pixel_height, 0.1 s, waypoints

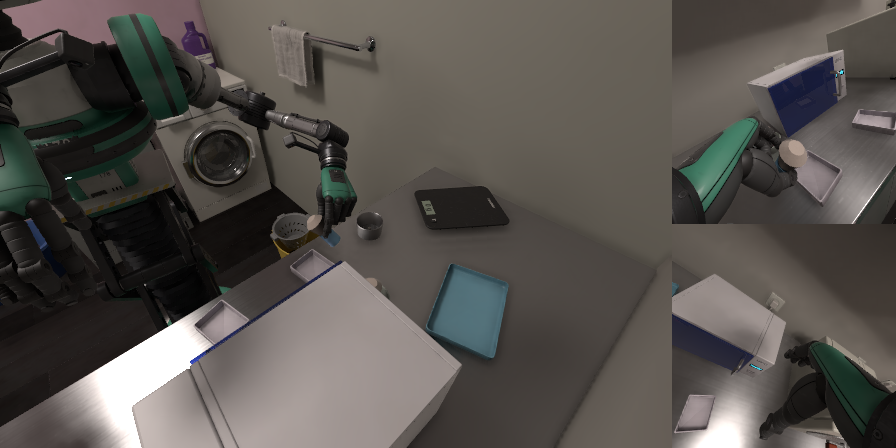R -297 231 224, 0 100 0, 52 0 -85, 96, tips 15 -12 123, 21 106 124, 4 106 125, -13 107 122, -28 104 102. L -54 461 485, -24 89 -39, -32 30 90, 15, tips 15 -25 124, 15 -67 125, 7 -45 62, -10 -43 56, -22 -42 51. Camera 568, -4 68 73, 100 6 0

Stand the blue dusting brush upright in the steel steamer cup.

R079250337500500499500 L340217109498483521485t501491498i501508498m500501501r500501500l500500500
